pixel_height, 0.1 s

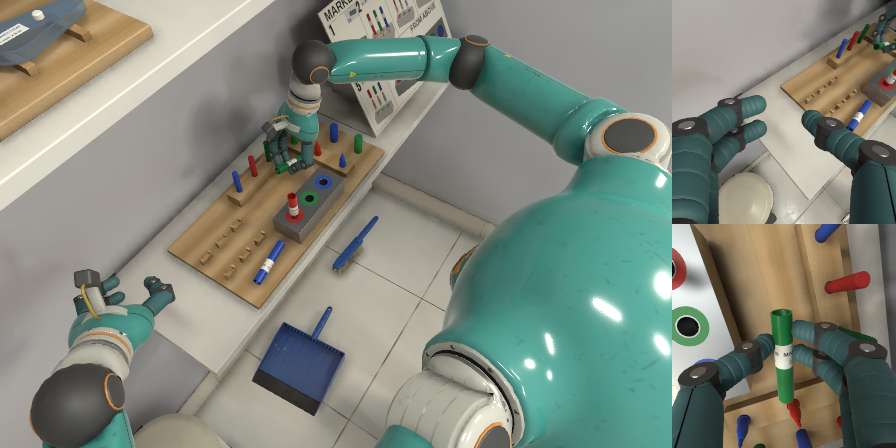R -110 710 651, -27 96 -7, -70 -15 70, 11, tips 0 -15 145, 12 13 146, -12 13 147. L -286 567 295, -21 57 79, 97 2 24, 29, tips 0 24 145, 12 -23 146, -12 -22 146. Base. Camera 790, -1 82 57, 100 2 0

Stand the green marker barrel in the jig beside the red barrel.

R288157103485511529489t500513495i500490496m500491497 L131287223500500500501t500500500i500499500m500500500 B500500500
